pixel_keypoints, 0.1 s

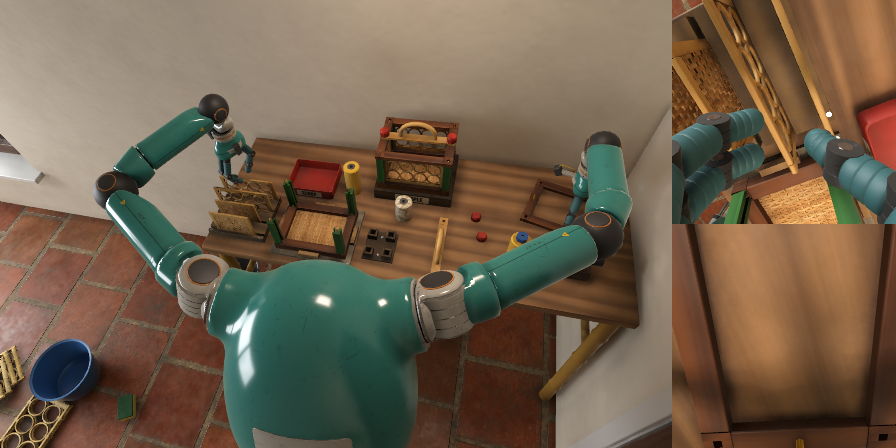R 649 -44 1246, 13 58 81, 52 -73 44, 126, tips 0 -101 126, 12 102 129, -12 102 129. L -268 -146 1303, 13 58 81, 67 -65 36, 23, tips 0 21 146, 12 -20 147, -12 -19 146. Base. Camera 1106, -13 -57 -81

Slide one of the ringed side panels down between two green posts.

R748431500t500500500i500500500m500500500 L391376521408412522401427518t500500500i500500500m500500500 B500500500
